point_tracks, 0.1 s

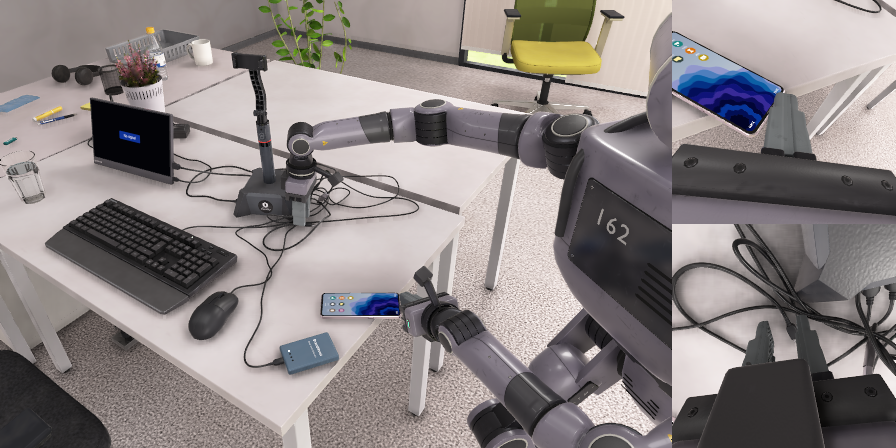R -84 -19 1280, -4 80 60, 24 -58 78, 26. L 141 152 1046, -30 -12 95, 93 -24 27, 0. Camera 752, -3 -82 -58
0: (300.4, 172.9, 1.207)
1: (297.7, 220.6, 1.262)
2: (303.2, 209.9, 1.298)
10: (435.1, 316.8, 0.933)
11: (410.4, 298.1, 1.049)
12: (401.4, 300.9, 1.044)

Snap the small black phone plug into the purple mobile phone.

0: (306.1, 175.0, 1.217)
1: (304.4, 222.2, 1.270)
2: (307.4, 212.7, 1.303)
10: (435.0, 316.9, 0.933)
11: (410.4, 298.1, 1.049)
12: (401.3, 300.9, 1.044)
